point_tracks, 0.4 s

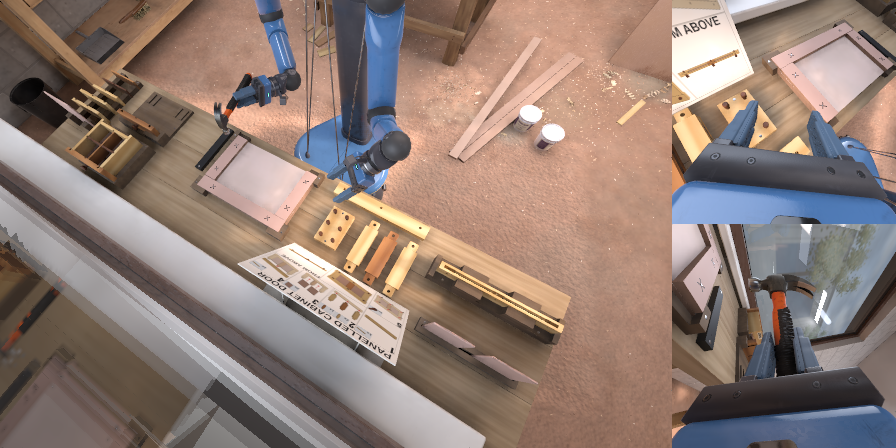R -346 -438 1072, -79 49 -38, 19 -39 -90, 28. L -1 -109 909, -70 41 59, -23 -91 36, 70. Base. Camera 1739, -7 -35 -93
0: (266.7, 88.0, 1.117)
1: (237.8, 104.1, 1.094)
2: (236.4, 93.8, 1.050)
10: (364.9, 165.9, 0.838)
11: (331.3, 173.8, 0.925)
12: (338.1, 199.8, 0.893)
base: (0.000, 0.000, 0.000)

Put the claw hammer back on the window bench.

0: (267.4, 92.6, 1.131)
1: (238.9, 106.8, 1.099)
2: (238.3, 102.9, 1.080)
10: (364.8, 165.9, 0.838)
11: (331.2, 173.8, 0.925)
12: (338.0, 199.8, 0.893)
